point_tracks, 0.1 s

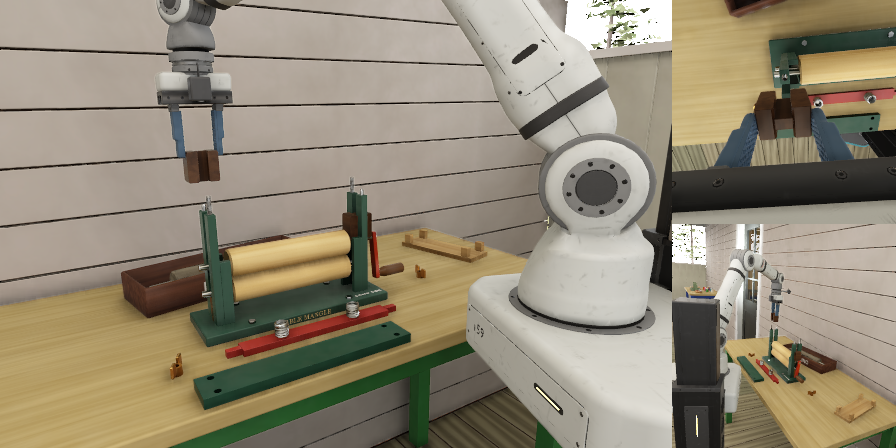R -228 -125 775, 2 97 24, 87 -13 48, 51. Base. Camera 390, -2 -97 -24
0: (192.0, 73.1, 0.747)
1: (176.9, 149.4, 0.759)
2: (219.8, 147.0, 0.792)
base: (0.000, 0.000, 0.000)

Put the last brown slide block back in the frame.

0: (195.7, 97.1, 0.757)
1: (183.8, 171.9, 0.771)
2: (220.1, 168.9, 0.800)
